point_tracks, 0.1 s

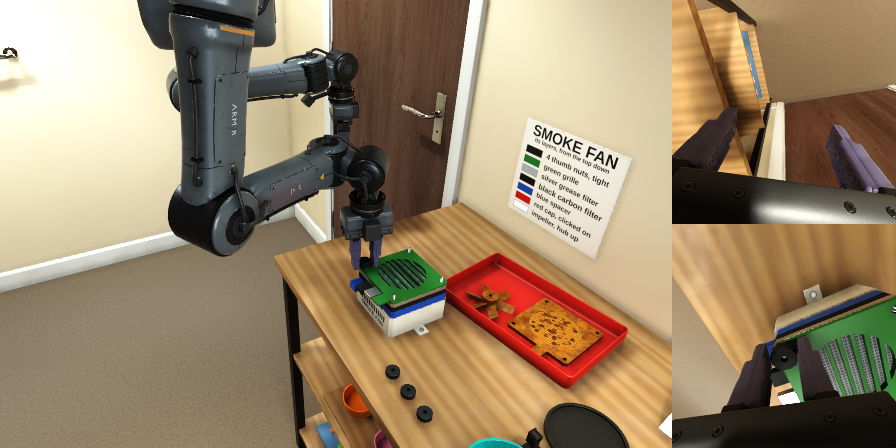R 59 75 951, 0 84 54, 97 -13 20, 30. L 12 -213 1242, 0 84 54, -12 -53 84, 94. Base. Camera 1482, 0 -84 -54
0: (365.7, 209.3, 0.886)
1: (352.1, 261.1, 0.946)
2: (375.3, 257.5, 0.956)
10: (339.6, 100.3, 1.177)
11: (336.9, 136.2, 1.290)
12: (342.3, 152.8, 1.195)
base: (0.000, 0.000, 0.000)

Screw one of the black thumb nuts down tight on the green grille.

0: (365.8, 209.4, 0.886)
1: (350.1, 261.4, 0.945)
2: (377.5, 257.3, 0.956)
10: (339.6, 100.3, 1.177)
11: (336.9, 136.2, 1.290)
12: (342.3, 152.8, 1.194)
